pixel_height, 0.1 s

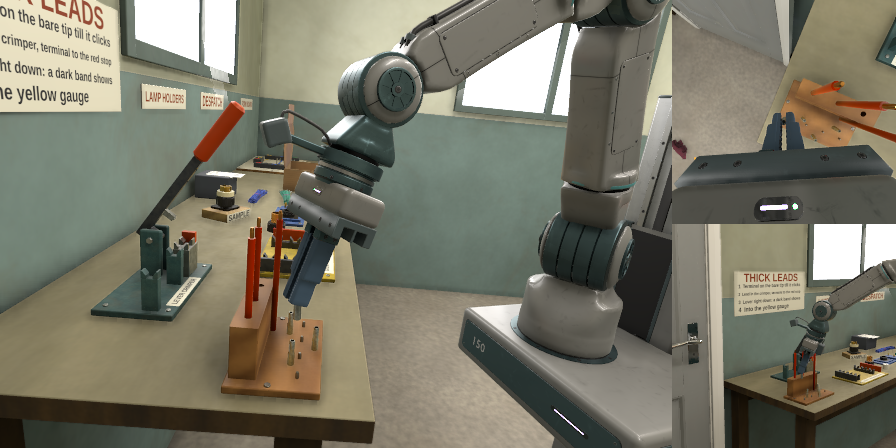R -22 188 412, -29 94 -17, -47 1 88, 5. Base. Camera 312, 2 26 97, 100 -10 0

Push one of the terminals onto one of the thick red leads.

R287238179501503497495 B500500500
